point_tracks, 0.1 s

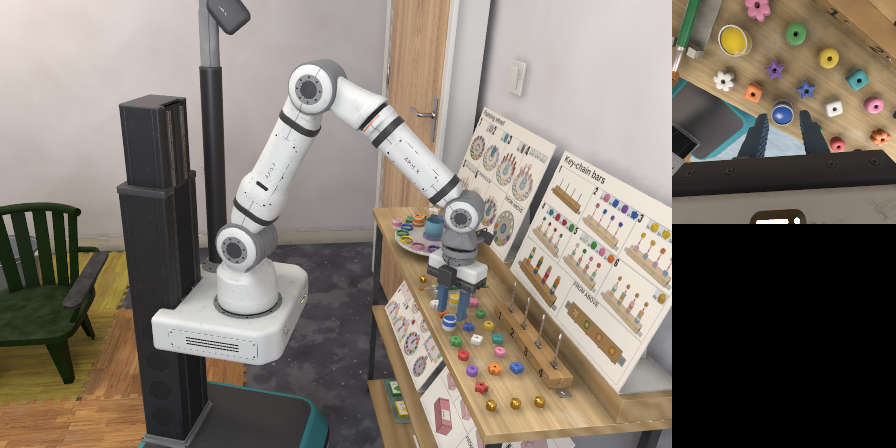R 242 180 1109, -2 91 41, 70 30 -64, 36. Base. Camera 655, 2 -91 -41
0: (457.2, 258.3, 1.059)
1: (439.6, 303.7, 1.127)
2: (462.2, 314.7, 1.091)
base: (0.000, 0.000, 0.000)

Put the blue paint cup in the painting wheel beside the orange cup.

0: (455.5, 268.4, 1.068)
1: (440.4, 314.1, 1.131)
2: (458.0, 322.9, 1.102)
